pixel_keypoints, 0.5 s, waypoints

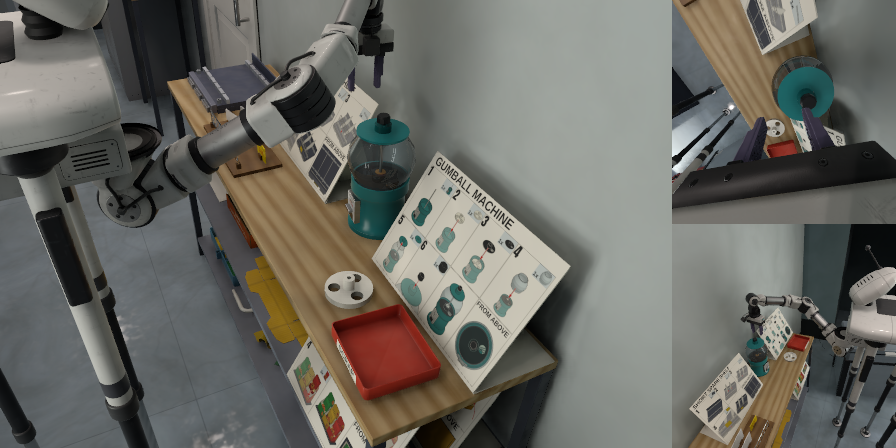R 62 -312 1289, 0 80 60, 96 -17 24, 50. Camera 909, 0 -80 -60

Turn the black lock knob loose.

R549236525530313529561313517
